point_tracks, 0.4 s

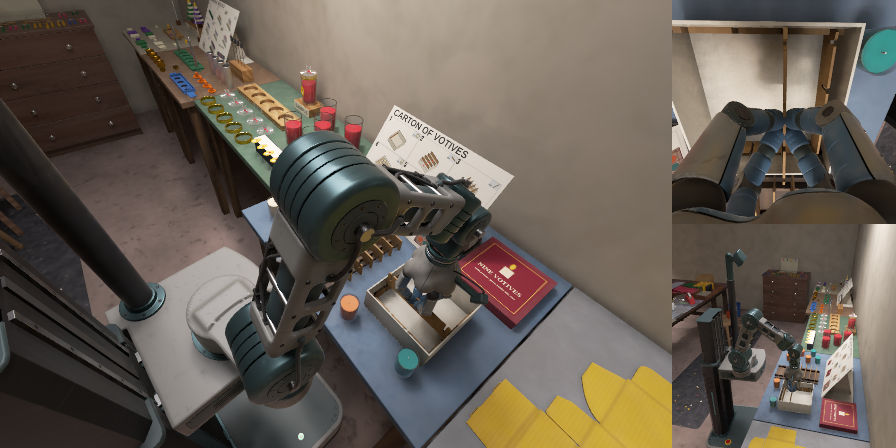R 186 169 678, -6 69 72, -99 -12 3, 4, tips 0 -11 156, 12 0 156, 0 12 156, -11 0 156. Base. Camera 694, 4 -68 -73
0: (433.2, 266.6, 0.591)
1: (422.8, 298.5, 0.677)
2: (412.1, 297.2, 0.678)
3: (0.000, -0.011, 0.156)
4: (0.012, 0.000, 0.156)
5: (0.000, 0.012, 0.156)
6: (-0.011, 0.000, 0.156)
base: (0.000, 0.000, 0.000)

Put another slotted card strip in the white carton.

0: (428.8, 275.7, 0.613)
1: (418.5, 305.3, 0.700)
2: (409.9, 304.2, 0.700)
3: (0.000, 0.003, 0.149)
4: (-0.007, -0.001, 0.145)
5: (0.000, -0.007, 0.144)
6: (0.009, -0.001, 0.144)
